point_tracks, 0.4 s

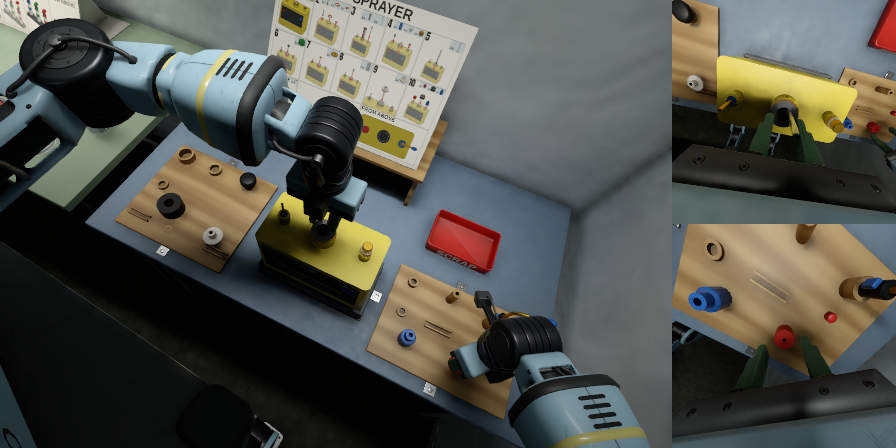R 254 265 678, -6 47 88, 94 -27 21, 45. L -20 -7 604, -6 48 88, 90 40 -16, 28. Base. Camera 769, 6 -47 -88
0: (494.1, 350.0, 0.572)
1: (450.9, 364.8, 0.671)
2: (479.8, 353.2, 0.685)
10: (325.8, 178.4, 0.498)
11: (335.8, 224.6, 0.600)
12: (310.9, 213.6, 0.607)
base: (0.000, 0.000, 0.000)

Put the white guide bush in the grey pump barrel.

0: (494.1, 350.1, 0.572)
1: (450.9, 364.9, 0.671)
2: (479.8, 353.2, 0.684)
10: (319.2, 147.6, 0.444)
11: (332.8, 204.8, 0.545)
12: (302.8, 191.8, 0.554)
